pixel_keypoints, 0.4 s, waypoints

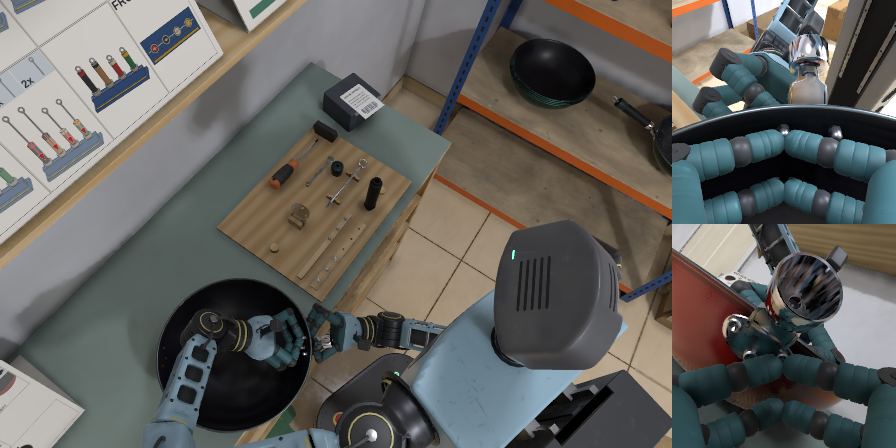R -74 233 1030, -90 -5 -43, 13 -98 -15, 0, tips 19 -8 108, 19 7 108, -19 6 110, -19 -7 113. L -76 248 1028, 77 21 61, 12 88 -45, 0, tips 19 7 109, 19 -8 109, -19 -6 108, -19 6 108. Base. Camera 1090, 9 -46 -88

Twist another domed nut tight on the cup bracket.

R514658500464668500465655500t500503499i500495497m500498499r500502499 L417672492463665508466653492t500496497i500507496m500505497r500495497 B500501500
